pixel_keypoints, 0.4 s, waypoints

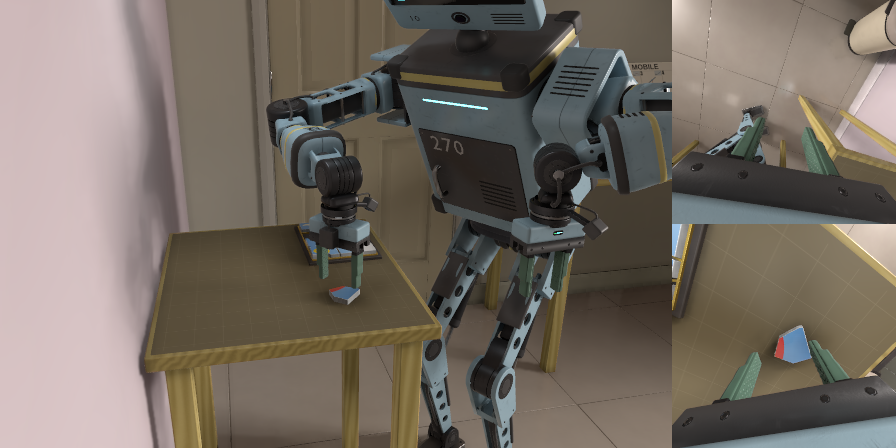R 7 105 1143, 1 93 36, 82 19 -53, 67. L 350 106 981, 1 94 35, -95 11 -28, 52. Base. Camera 542, -1 -94 -35

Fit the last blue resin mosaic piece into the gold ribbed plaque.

R504499492485576490524590495 L711493500 B500500500
